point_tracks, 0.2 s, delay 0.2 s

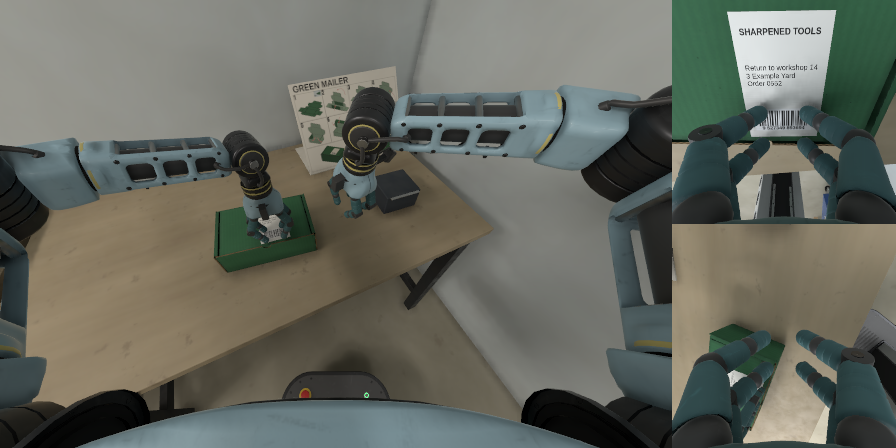R 30 -49 516, -8 43 90, 57 76 -31, 23, tips 19 -20 131, 19 19 131, -19 20 131, -19 -19 131. L -161 18 576, 2 66 75, 95 -24 18, 30, tips 19 22 131, 19 -24 131, -19 -23 131, -19 22 131. Base. Head 0 52. Camera 565, 0 -61 -79
0: (356.6, 167.7, 0.408)
1: (342.6, 195.0, 0.523)
2: (353.7, 208.6, 0.509)
3: (0.019, -0.020, 0.131)
4: (0.019, 0.019, 0.131)
5: (-0.019, 0.020, 0.131)
6: (-0.019, -0.019, 0.131)
10: (259.7, 194.8, 0.486)
11: (282.2, 227.7, 0.580)
12: (262.8, 232.4, 0.571)
13: (0.019, 0.022, 0.131)
14: (0.019, -0.024, 0.131)
15: (-0.019, -0.023, 0.131)
16: (-0.019, 0.022, 0.131)
base: (0.000, 0.000, 0.000)
head: (-0.002, 0.907)

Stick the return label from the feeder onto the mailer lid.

0: (359.5, 163.8, 0.410)
1: (345.4, 192.5, 0.525)
2: (357.0, 205.6, 0.511)
10: (247.9, 191.4, 0.452)
11: (274.3, 227.2, 0.546)
12: (252.3, 232.4, 0.536)
13: (0.018, 0.022, 0.131)
14: (0.019, -0.026, 0.132)
